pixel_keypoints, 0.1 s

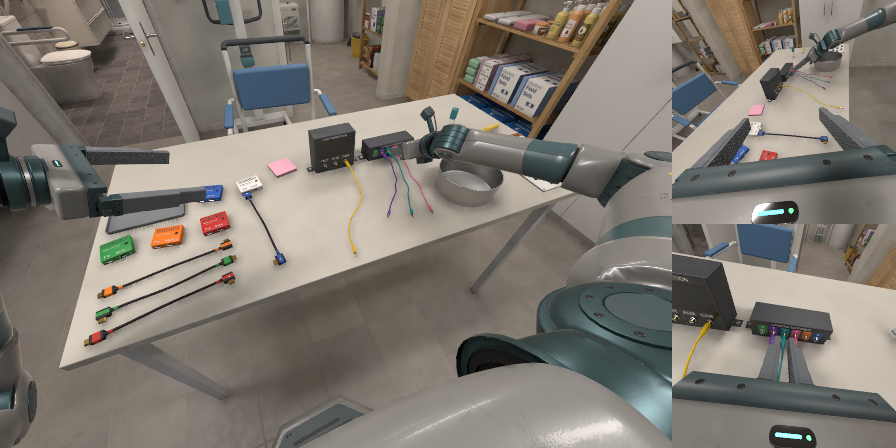R 206 -246 875, -30 -19 94, 93 -28 24, 14. L -285 -89 474, 60 -19 78, 72 56 -41, 128. Base. Camera 556, 0 -66 -75

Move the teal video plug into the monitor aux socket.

R577389532 L256431502363457501325398501 B500500500
